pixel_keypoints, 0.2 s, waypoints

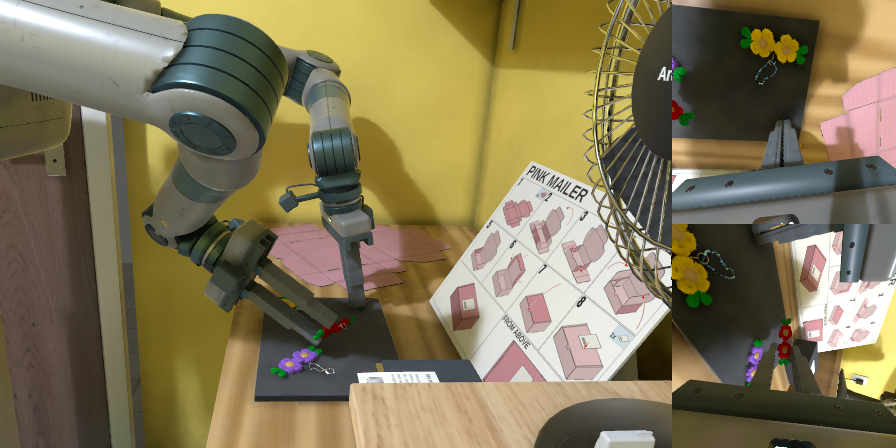R -21 141 743, 81 58 -10, 46 -72 -51, 26. L 36 127 922, 15 92 35, -29 -30 91, 2. Base. Camera 416, 5 -95 -30

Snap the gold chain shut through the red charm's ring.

R415574500478665498490637501 L516495501525589499528595504 B500500500
